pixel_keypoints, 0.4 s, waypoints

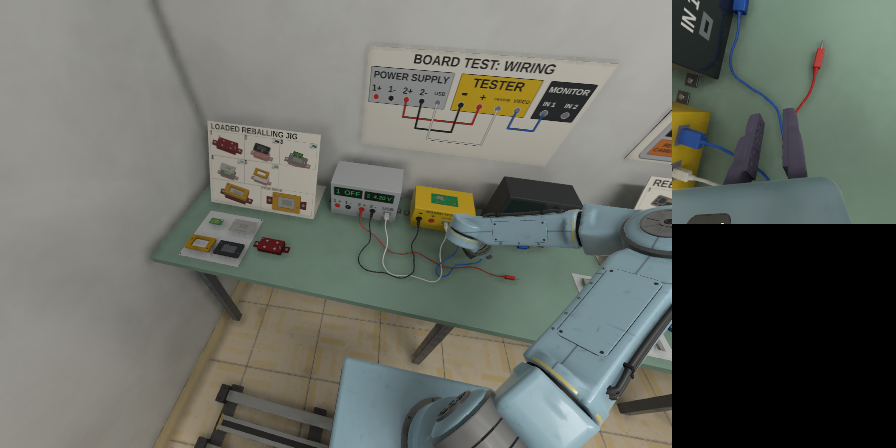R 456 92 803, 65 39 66, 19 75 -63, 21. Base. Camera 748, 0 -65 -76

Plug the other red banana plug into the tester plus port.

R650533512662554491667571491 B500500500
